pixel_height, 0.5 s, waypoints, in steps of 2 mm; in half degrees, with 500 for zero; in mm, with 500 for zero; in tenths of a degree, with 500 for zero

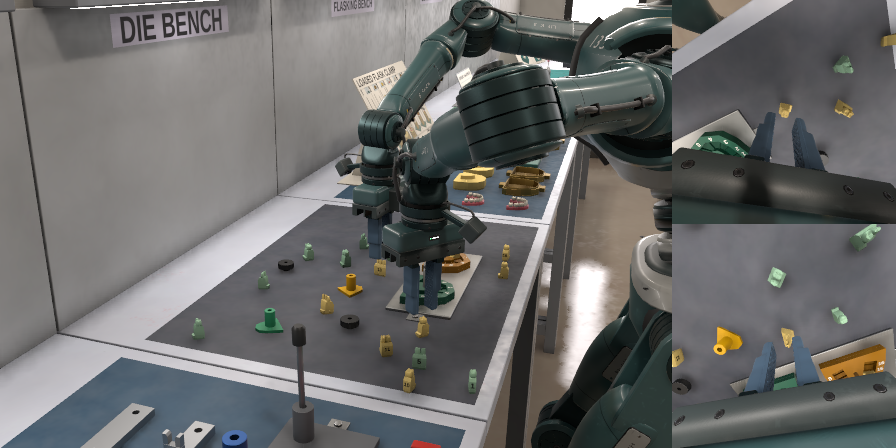R 72 444 1151, 0 100 -1, 52 1 85, 22. L 120 443 934, 0 100 0, -87 0 -49, 22. Base. Camera 1355, 0 33 95, 100 1 0

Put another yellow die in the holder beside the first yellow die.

R379250452501500501500 L420309449500500500499 B500500500
